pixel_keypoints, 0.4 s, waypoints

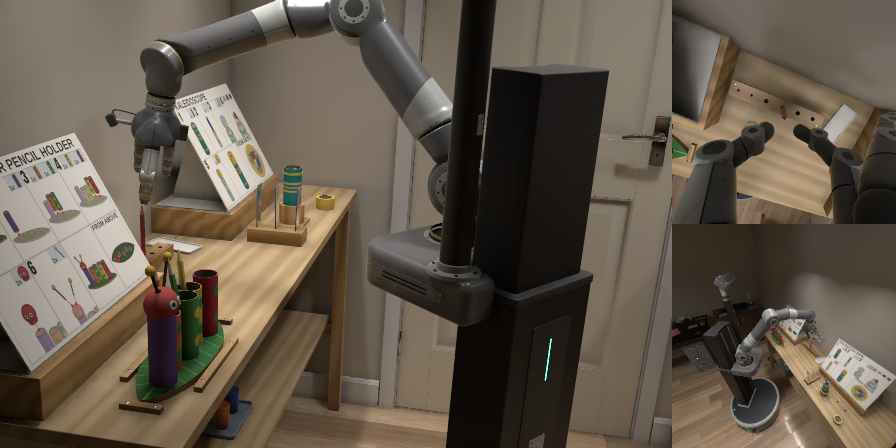R -402 -73 1617, -22 93 30, -14 -33 93, 25, tips 0 -25 176, 30 122 159, 0 23 178, -30 125 157. Base. Camera 612, 4 -95 -29

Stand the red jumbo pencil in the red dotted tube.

R317392507307477509309469505t500500500i500504496m500500500r500500500 B500500500
